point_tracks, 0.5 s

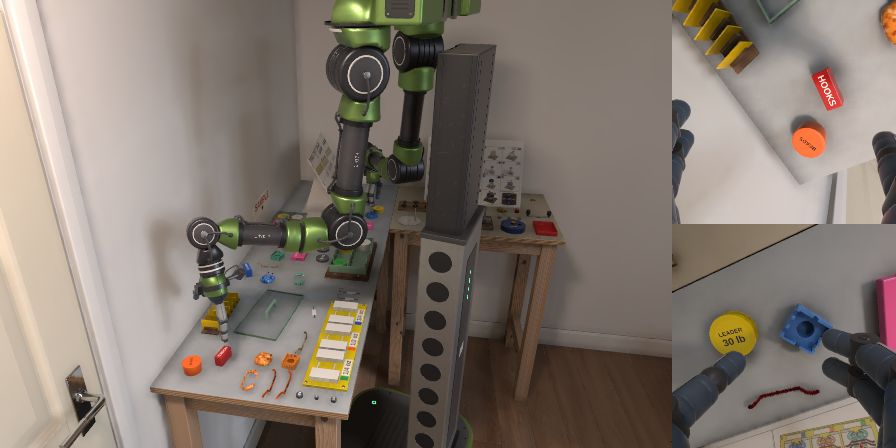R 161 -105 2152, 3 89 46, -46 41 -78, 55, tips 0 -37 145, 12 35 147, -12 35 147. L -315 229 1287, -19 74 65, 55 63 -55, 126, tips 0 75 145, 12 -74 147, -12 -74 147. Base. Camera 893, -1 -91 -42
0: (373.2, 171.8, 2.097)
1: (376.6, 194.9, 2.181)
2: (369.4, 201.6, 2.122)
3: (0.000, -0.037, 0.145)
4: (0.012, 0.035, 0.147)
5: (-0.012, 0.035, 0.147)
10: (212.7, 282.0, 1.210)
11: (223.3, 334.8, 1.247)
12: (199.5, 293.0, 1.328)
13: (0.000, 0.075, 0.145)
14: (0.012, -0.074, 0.147)
15: (-0.012, -0.074, 0.147)
base: (0.000, 0.000, 0.000)

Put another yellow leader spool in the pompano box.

0: (378.6, 167.6, 2.149)
1: (381.6, 191.1, 2.230)
2: (373.9, 196.8, 2.170)
10: (212.9, 281.9, 1.210)
11: (223.6, 334.7, 1.247)
12: (199.8, 292.9, 1.328)
